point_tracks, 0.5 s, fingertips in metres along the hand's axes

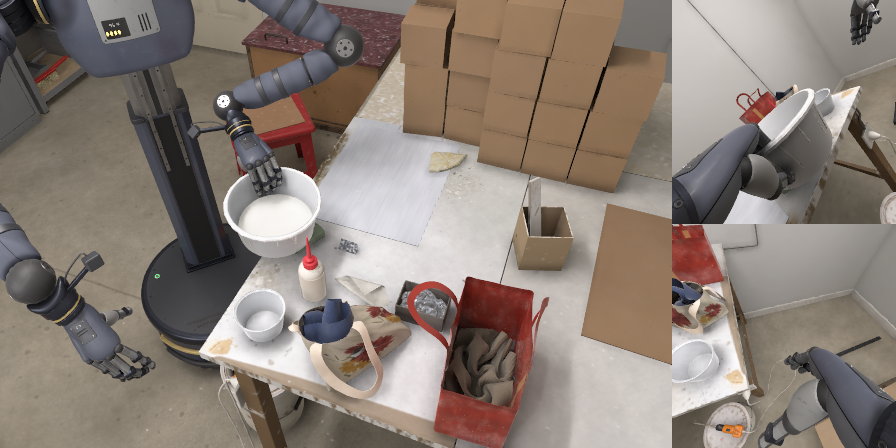R -374 216 1043, 32 23 92, 46 81 -37, 96, tips 15 -12 123, 21 106 124, 4 106 125, -13 107 122, -28 104 102. L -181 -79 1332, 25 86 45, -42 -32 85, 0, tips 15 -35 124, 20 -47 125, 4 -49 124, -13 -55 121, -27 -73 109. Camera 1023, -5 -69 -73
0: (89.7, 334.4, 0.933)
1: (126.2, 310.9, 1.065)
2: (146.4, 365.4, 1.022)
3 thumb: (0.015, -0.012, 0.123)
4 index: (0.021, 0.106, 0.124)
5 middle: (0.004, 0.106, 0.125)
6 ring: (-0.013, 0.107, 0.122)
7 little: (-0.028, 0.104, 0.102)
10: (243.5, 144.2, 1.279)
11: (258.5, 189.1, 1.341)
12: (261.0, 191.4, 1.324)
13 thumb: (0.015, -0.035, 0.124)
14 index: (0.020, -0.047, 0.125)
15 middle: (0.004, -0.049, 0.124)
16 ring: (-0.013, -0.055, 0.121)
17 little: (-0.027, -0.073, 0.109)

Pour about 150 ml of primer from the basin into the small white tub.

0: (89.4, 334.2, 0.934)
1: (126.1, 310.7, 1.065)
2: (146.3, 365.2, 1.022)
10: (215.1, 156.6, 1.199)
11: (229.5, 199.4, 1.279)
12: (232.1, 203.3, 1.264)
13 thumb: (0.020, -0.073, 0.104)
14 index: (0.019, -0.025, 0.113)
15 middle: (0.005, -0.045, 0.121)
16 ring: (-0.012, -0.052, 0.120)
